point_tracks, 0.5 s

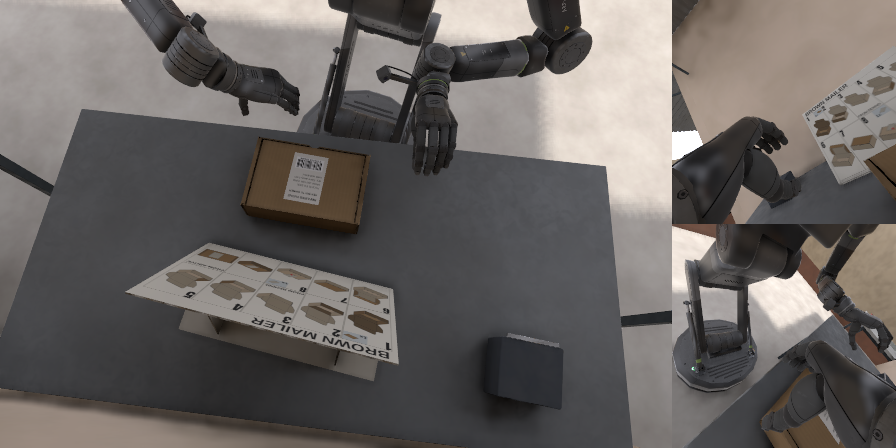R -146 -256 864, -1 31 95, 96 -25 9, 85, tips 15 -3 125, 21 96 126, 4 97 125, -13 97 122, -28 98 106. L 161 -113 778, -11 96 25, 5 -25 97, 55, tips 15 -12 125, 21 -82 126, 4 -82 125, -12 -82 122, -27 -84 109. Base. Camera 1655, 1 -30 -95
0: (257.5, 66.4, 0.750)
1: (243.1, 109.6, 0.859)
2: (290.9, 98.7, 0.869)
3: (0.015, -0.003, 0.125)
4: (0.021, 0.096, 0.126)
5: (0.004, 0.097, 0.125)
6: (-0.013, 0.097, 0.122)
7: (-0.028, 0.098, 0.106)
10: (428.0, 100.3, 0.747)
11: (415.0, 162.6, 0.814)
12: (420.7, 166.7, 0.741)
13: (0.015, -0.012, 0.125)
14: (0.021, -0.082, 0.126)
15: (0.004, -0.082, 0.125)
16: (-0.012, -0.082, 0.122)
17: (-0.027, -0.084, 0.109)
base: (0.000, 0.000, 0.000)

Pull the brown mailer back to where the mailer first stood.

0: (191.3, 51.1, 0.714)
1: (185.1, 98.0, 0.824)
2: (235.6, 86.7, 0.833)
4: (0.021, 0.097, 0.125)
10: (427.6, 100.1, 0.747)
11: (414.7, 162.4, 0.814)
12: (420.4, 166.5, 0.741)
17: (-0.028, -0.085, 0.109)
